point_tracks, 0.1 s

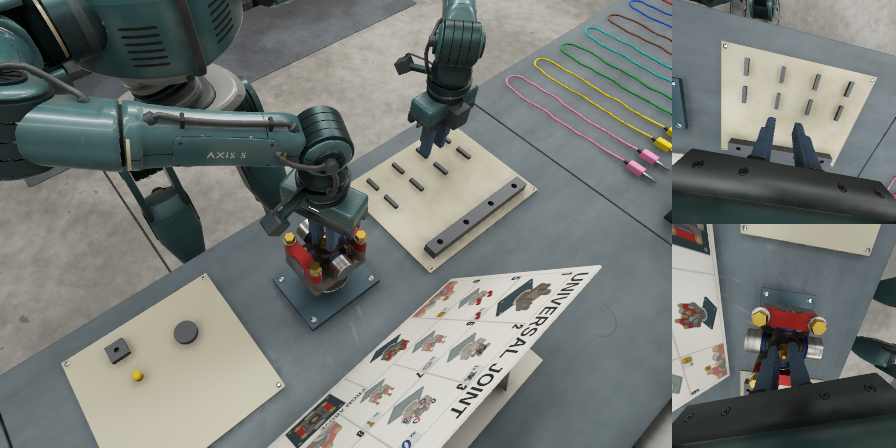R -17 22 677, 0 56 83, -87 -42 28, 14. L 177 -146 822, 0 55 83, 80 -50 33, 24. Base. Camera 716, 1 -55 -83
0: (322.5, 188.8, 0.577)
1: (333.7, 242.7, 0.672)
2: (314.5, 233.1, 0.682)
10: (445.0, 91.2, 0.721)
11: (440.3, 137.9, 0.829)
12: (422.8, 148.7, 0.814)
base: (0.000, 0.000, 0.000)

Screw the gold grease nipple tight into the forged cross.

0: (322.0, 188.8, 0.577)
1: (335.6, 244.2, 0.671)
2: (311.6, 232.3, 0.682)
10: (444.9, 91.3, 0.721)
11: (440.2, 138.0, 0.829)
12: (422.7, 148.8, 0.814)
